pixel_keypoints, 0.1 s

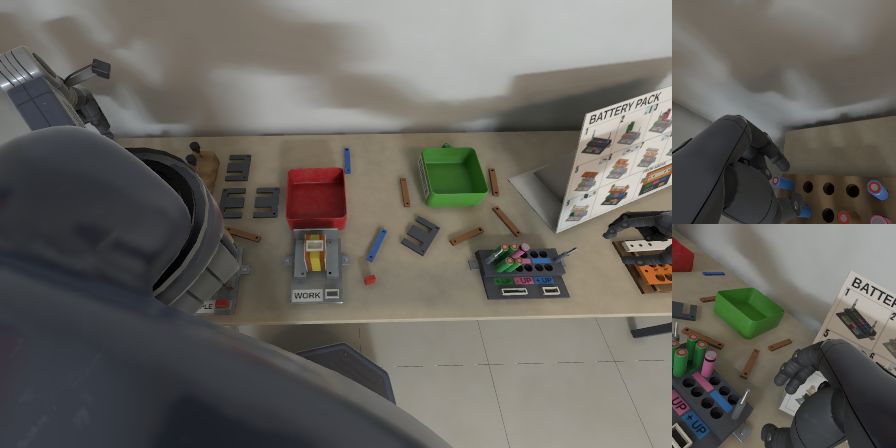R 574 44 588, -32 36 88, -36 -90 24, 40, tips 15 19 125, 24 74 126, 6 74 125, -10 40 66, -21 39 60. L -554 -231 708, 0 50 87, 52 74 -42, 13, tips 15 -27 124, 15 -67 125, 6 -43 74, -10 -40 66, -21 -39 60. Base. Head 34 60. Camera 1526, 0 -49 -87

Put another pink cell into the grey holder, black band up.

R861499500791550501775513499t500500500i500499500m500500500r500500500l501500500 L210303506254375506251362505t500500500i500500500m500500500r500500500l500500500 B500500500 E500500
